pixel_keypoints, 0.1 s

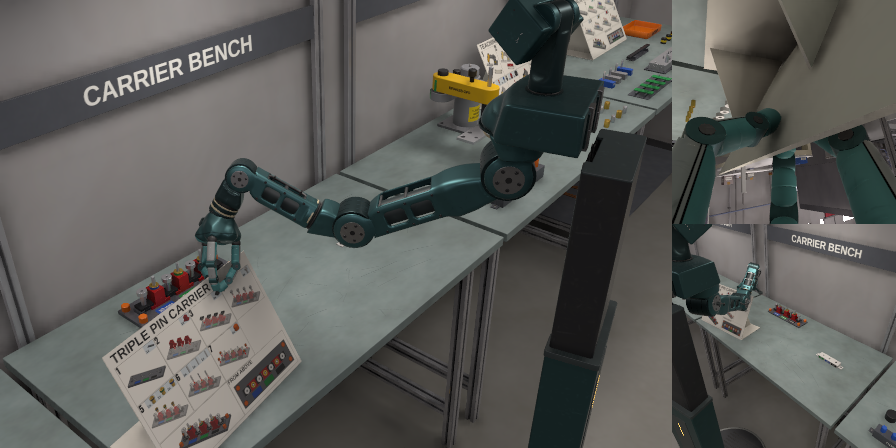R -256 131 1575, 0 99 -16, 77 -10 -63, 0, tips 0 -12 152, 6 3 153, -6 3 151. Base. Camera 1174, -1 -85 -52

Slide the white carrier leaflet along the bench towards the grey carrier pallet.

R391498512385579514393579511t500514492i480489485m517491487
